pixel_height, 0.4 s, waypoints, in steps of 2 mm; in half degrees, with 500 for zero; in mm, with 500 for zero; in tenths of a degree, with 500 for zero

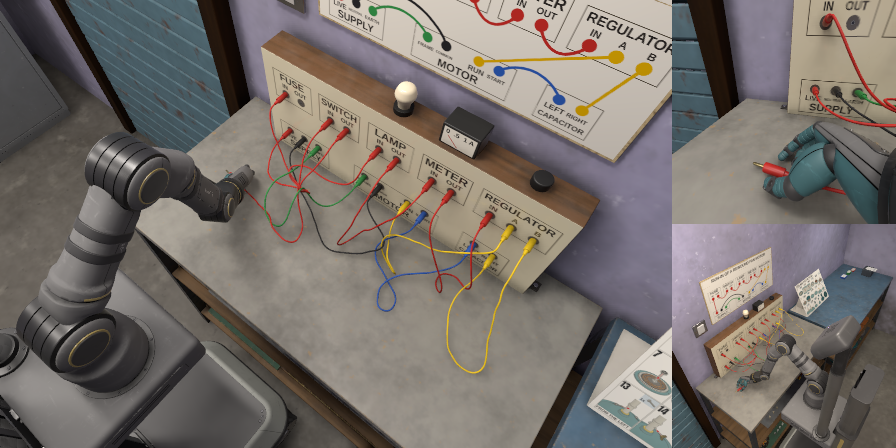R -257 924 681, -44 74 51, 76 0 65, 15, tips 13 20 105, 13 59 105, 5 36 62. Base. Camera 1739, 0 86 51, 100 0 0

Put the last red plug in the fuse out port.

R234177405500500500495t500504500i500495500m500500500 B500500500
